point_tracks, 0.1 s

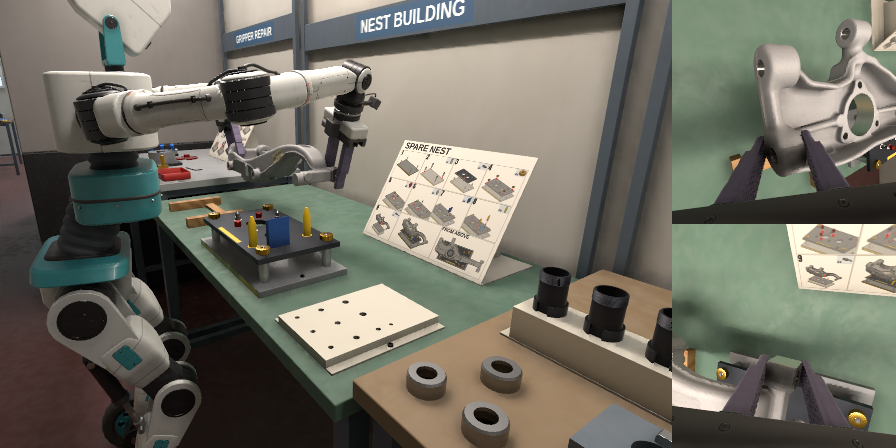R -6 -116 1084, -18 81 56, 51 56 -65, 45. L -351 -247 1525, 28 95 -13, 49 -26 -83, 49. Base. Camera 384, 0 -95 -30
0: (341.7, 133.9, 1.017)
1: (326.3, 171.3, 1.105)
2: (339.1, 183.8, 1.063)
10: (229.0, 123.5, 1.541)
11: (240.2, 150.4, 1.497)
12: (234.4, 157.9, 1.554)
base: (0.000, 0.000, 0.000)

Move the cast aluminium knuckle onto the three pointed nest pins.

0: (340.2, 129.5, 0.976)
1: (324.3, 168.0, 1.064)
2: (335.8, 179.8, 1.030)
10: (227.6, 119.9, 1.480)
11: (239.5, 147.1, 1.435)
12: (234.8, 154.9, 1.485)
